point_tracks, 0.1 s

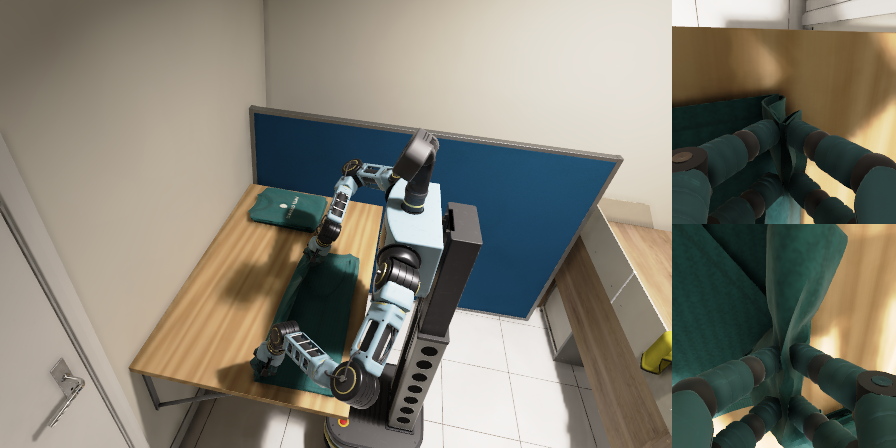R -91 127 1635, -32 48 82, -88 -47 -6, 0, tips 18 -6 131, 19 9 132, -19 8 132, -19 -8 132. L -245 466 1327, -44 66 61, -88 -46 -14, 0, tips 18 7 132, 19 -10 131, -19 -7 131, -19 9 132. Base. Camera 1259, 8 -78 -62
0: (320.9, 241.5, 1.537)
1: (314.5, 255.8, 1.636)
2: (310.1, 253.4, 1.634)
3: (0.018, -0.006, 0.131)
4: (0.019, 0.009, 0.132)
5: (-0.019, 0.008, 0.132)
6: (-0.019, -0.008, 0.132)
10: (272.9, 348.3, 1.253)
11: (257.5, 364.2, 1.326)
12: (263.0, 366.7, 1.328)
13: (0.018, 0.007, 0.132)
14: (0.019, -0.010, 0.131)
15: (-0.019, -0.007, 0.131)
16: (-0.019, 0.009, 0.132)
base: (0.000, 0.000, 0.000)

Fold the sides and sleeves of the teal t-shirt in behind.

0: (327.4, 246.1, 1.547)
1: (319.9, 260.3, 1.644)
2: (315.7, 257.7, 1.644)
3: (0.019, 0.024, 0.110)
4: (0.019, -0.035, 0.095)
5: (-0.019, -0.036, 0.094)
6: (-0.019, 0.034, 0.096)
10: (276.6, 350.4, 1.256)
11: (259.6, 365.5, 1.327)
12: (265.0, 368.1, 1.331)
13: (0.018, -0.025, 0.109)
14: (0.019, 0.032, 0.097)
15: (-0.019, 0.033, 0.096)
16: (-0.019, -0.034, 0.096)
